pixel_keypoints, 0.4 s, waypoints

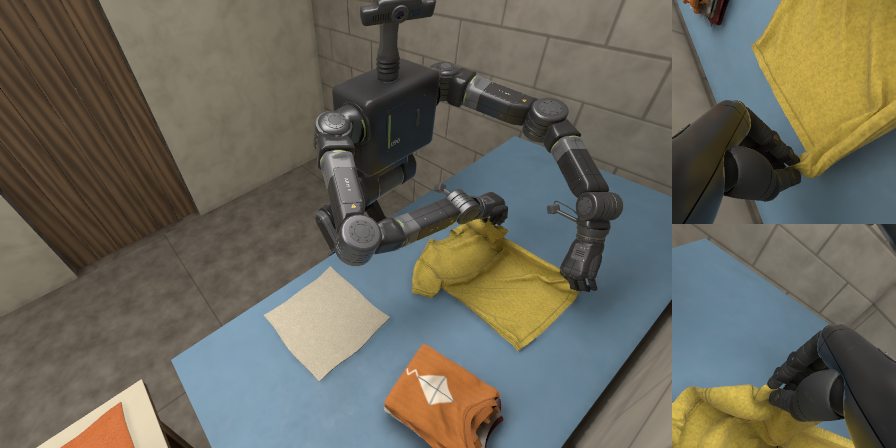R 462 -21 1113, 35 51 79, 77 -64 7, 0, tips 15 40 125, 23 52 126, 3 51 126, -12 47 122, -28 49 109. L 640 156 967, 48 67 57, 69 -69 23, 0, tips 16 -37 126, 22 -50 126, 4 -48 126, -12 -47 122, -28 -49 109. Base. Camera 1712, -9 -72 -69

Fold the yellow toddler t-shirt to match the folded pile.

R637473484637505488643495489t502519493i497488495m501494496r500500500l500500500 L725555494736587494732596496t502478492i498511496m501506496r500499500l500499500
